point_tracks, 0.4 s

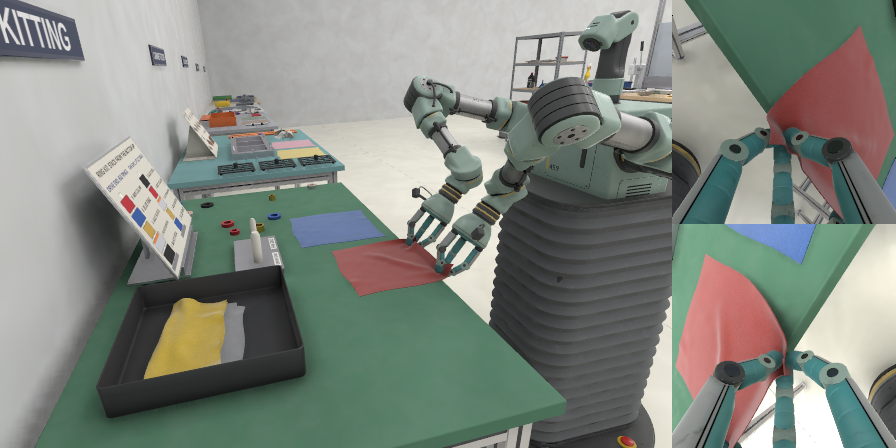R 215 51 1128, -57 81 17, 79 48 38, 2, tips 0 -10 148, 8 5 149, -7 5 149. L 258 108 979, -57 80 17, -79 -48 -38, 0, tips 0 8 147, 6 -5 148, -4 -5 148. Base. Camera 481, -5 -93 -37
0: (439.0, 206.3, 1.108)
1: (409.7, 239.5, 1.124)
2: (415.5, 243.3, 1.132)
3: (0.000, -0.010, 0.148)
4: (0.008, 0.005, 0.149)
5: (-0.007, 0.005, 0.149)
10: (473.1, 228.0, 0.959)
11: (439.0, 266.1, 0.975)
12: (444.8, 269.7, 0.983)
13: (0.000, 0.008, 0.147)
14: (0.006, -0.005, 0.148)
15: (-0.004, -0.005, 0.148)
base: (0.000, 0.000, 0.000)

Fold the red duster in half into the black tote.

0: (438.8, 205.3, 1.107)
1: (407.3, 237.1, 1.120)
2: (417.5, 243.7, 1.135)
3: (0.000, 0.011, 0.136)
4: (-0.017, -0.010, 0.130)
5: (0.019, -0.010, 0.130)
10: (472.8, 226.6, 0.957)
11: (436.1, 263.2, 0.970)
12: (446.9, 270.0, 0.984)
13: (0.000, -0.011, 0.136)
14: (-0.016, 0.009, 0.131)
15: (0.016, 0.010, 0.131)
